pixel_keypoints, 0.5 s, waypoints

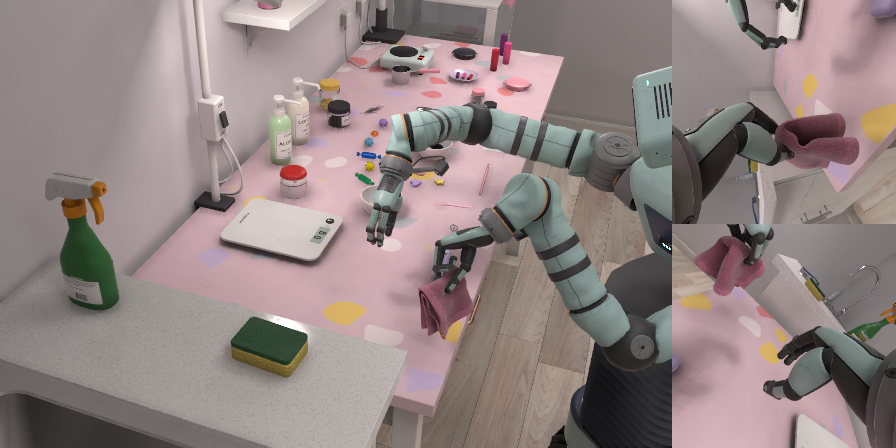R 89 22 1433, -9 90 42, -46 34 -82, 36, tips 13 15 104, 18 64 105, 3 64 105. L 182 104 1268, -28 96 -3, 93 26 -26, 0, tips 6 -33 104, 13 -48 105, 5 -38 53. Camera 917, 1 -83 -56

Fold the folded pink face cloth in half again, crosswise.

R554428500553507502539525498t500500500i500500500m500500500 L626493511615599511602593512t510474487i505525487m500500500
